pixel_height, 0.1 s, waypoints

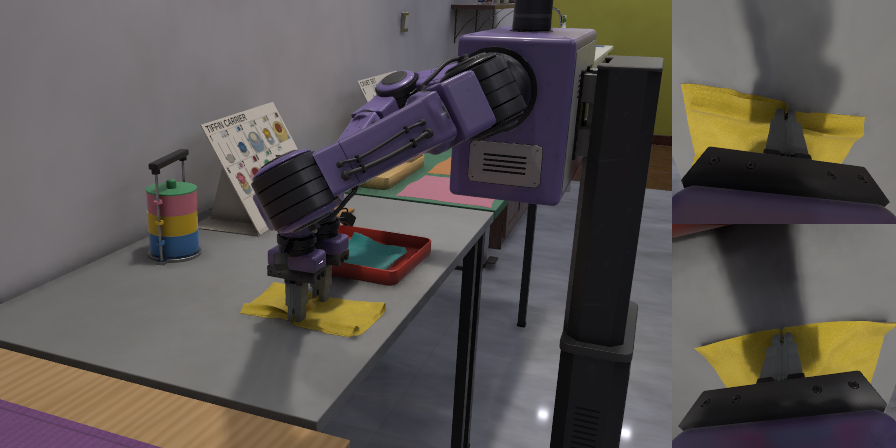R -23 563 1330, 0 100 0, 91 0 -42, 3. L -65 562 1238, 0 100 0, -91 0 42, 3. Base. Camera 577, 0 30 95, 100 -1 0

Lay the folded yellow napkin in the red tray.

R320294010500501499498 L296314010500500500497 B500500500
